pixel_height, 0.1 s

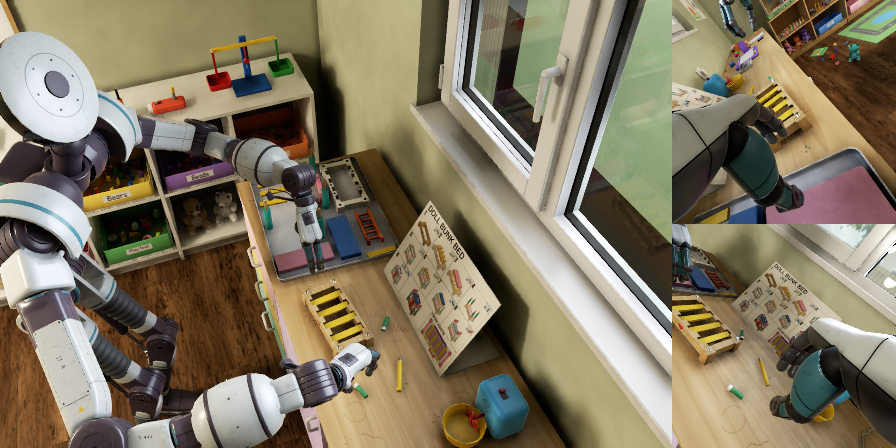R -12 1355 807, 12 98 14, 66 -18 73, 40, tips 22 27 153, 34 88 154, 9 88 154. L -150 1470 1316, 1 100 -3, -35 3 94, 85, tips 21 -6 153, 33 -112 155, 9 -110 154. Base. Camera 1564, -3 71 70, 100 5 0

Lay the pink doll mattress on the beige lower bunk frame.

R356376209500500500499t500500500i500500500m500500500 L304247082502503501499t500501500i500499500m500501500 B500500500
